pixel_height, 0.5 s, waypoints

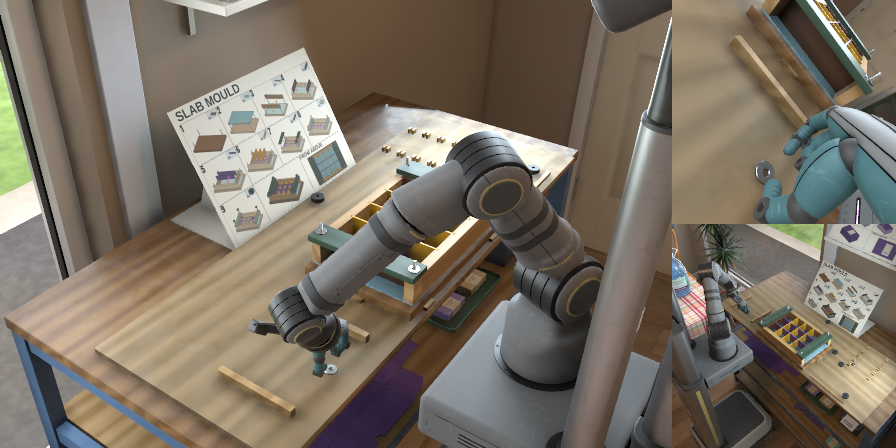R -13 848 859, 1 100 0, 50 0 87, 18, tips 14 18 90, 14 60 92, 5 37 62. Base. Camera 879, 0 56 83, 100 1 0

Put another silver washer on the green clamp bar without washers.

R331371009500500501501t500499500i500500500m500500500 B500500500
